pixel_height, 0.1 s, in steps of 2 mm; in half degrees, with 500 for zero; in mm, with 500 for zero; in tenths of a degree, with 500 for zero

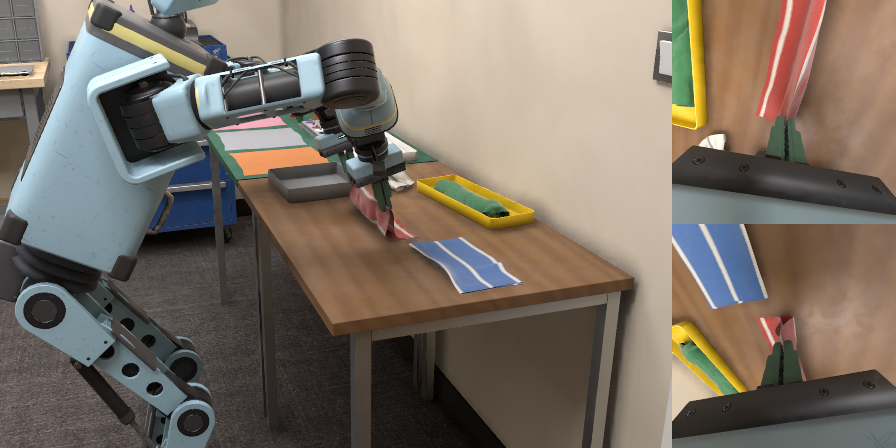R 97 522 1578, 21 95 21, -92 27 -29, 2. L 36 521 1779, 31 95 -5, -92 28 -29, 2. Base. Camera 1381, 0 34 94, 100 1 0

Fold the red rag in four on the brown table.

R376211422502500493499 L346183423502499493499
